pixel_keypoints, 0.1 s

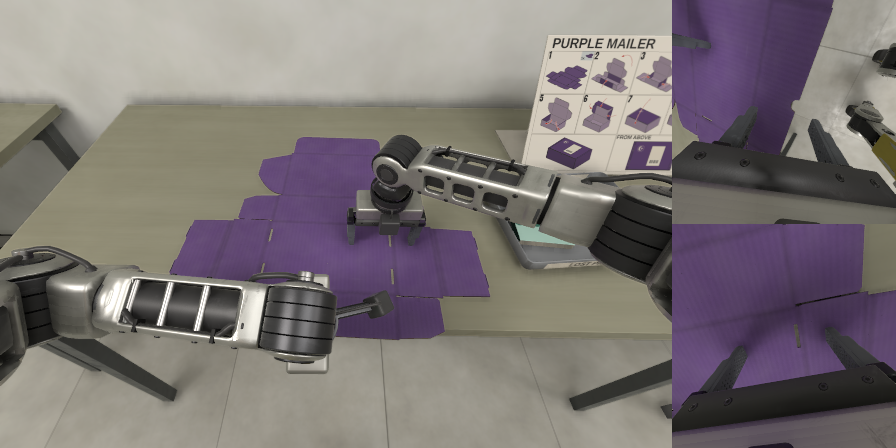R 92 29 630, 0 58 81, 100 2 -1, 110. L -32 151 476, 0 31 95, 0 95 -31, 72. Base. Head 0 50. Camera 516, 0 -65 -76

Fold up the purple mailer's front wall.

R552468501512524499576525500 L472644501 B500500500
